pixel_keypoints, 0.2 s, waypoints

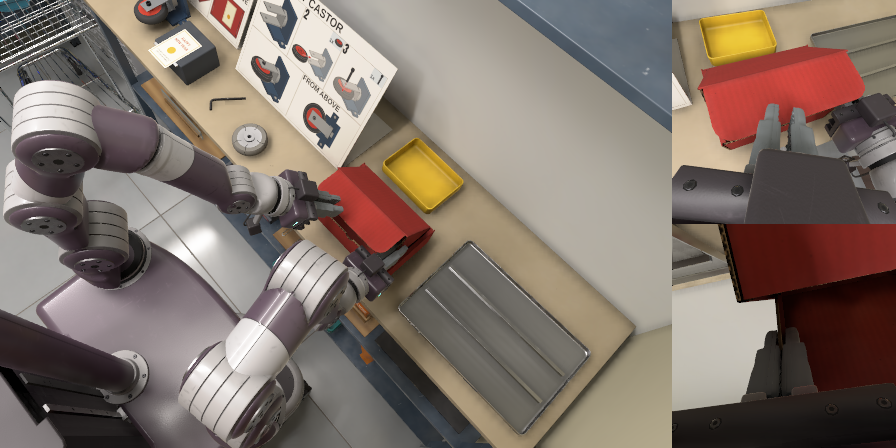R 129 53 1018, 71 -47 53, -66 -71 26, 6. L -6 -35 939, 71 9 70, 24 90 -36, 12. Base. Camera 1073, 5 -40 -92

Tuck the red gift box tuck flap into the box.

R521581500564541502557532500 L475474487520504490517482491 B500500500
